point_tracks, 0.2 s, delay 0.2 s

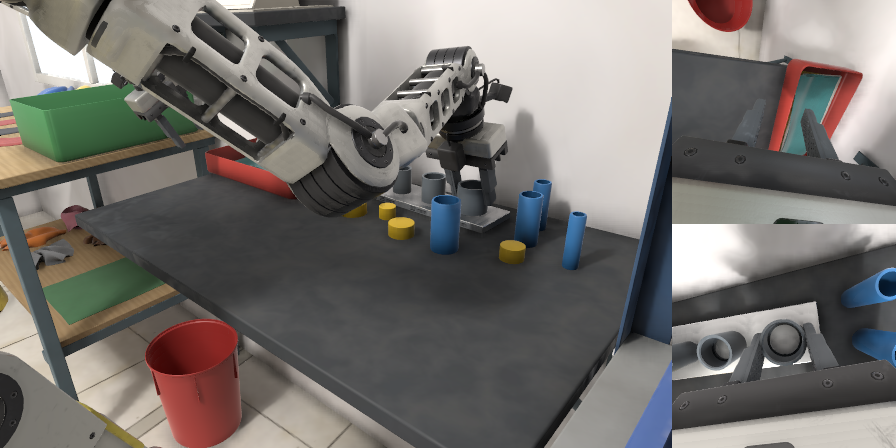R 216 -50 797, 31 73 61, 72 25 -65, 47. L -291 -181 997, 37 65 66, 60 -71 37, 45. Base. Camera 335, -4 -91 -41
0: (460.3, 127.4, 0.723)
1: (453.8, 187.2, 0.818)
2: (491.4, 196.1, 0.775)
10: (150.7, 80.3, 0.918)
11: (199.1, 121.0, 1.010)
12: (175.9, 142.1, 0.985)
base: (0.000, 0.000, 0.000)

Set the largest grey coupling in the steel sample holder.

0: (459.9, 137.1, 0.728)
1: (455.4, 196.7, 0.819)
2: (487.3, 204.7, 0.782)
10: (150.5, 80.2, 0.918)
11: (198.9, 120.9, 1.009)
12: (175.7, 142.1, 0.985)
